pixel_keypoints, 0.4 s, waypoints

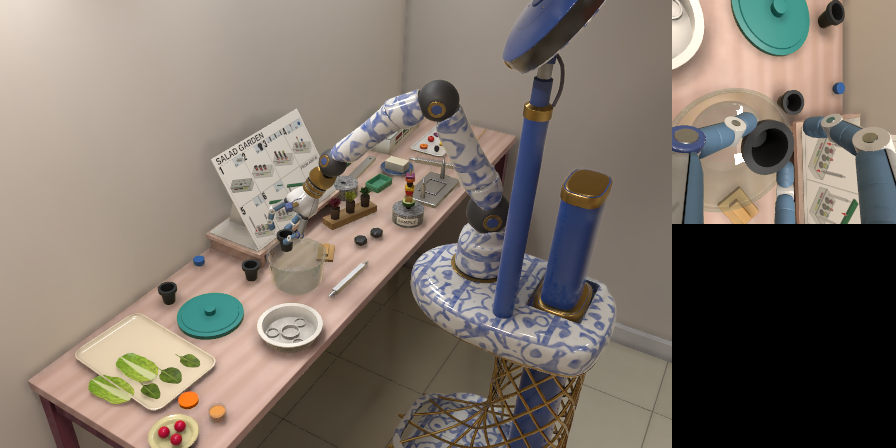R -148 19 1852, -56 71 44, -42 -69 59, 51, tips 0 -37 146, 25 14 145, -30 19 147. Base. Camera 2074, 0 -84 -55

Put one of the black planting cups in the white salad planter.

R483435545462487552459466548t500504499i501501500m503495499 B500500500
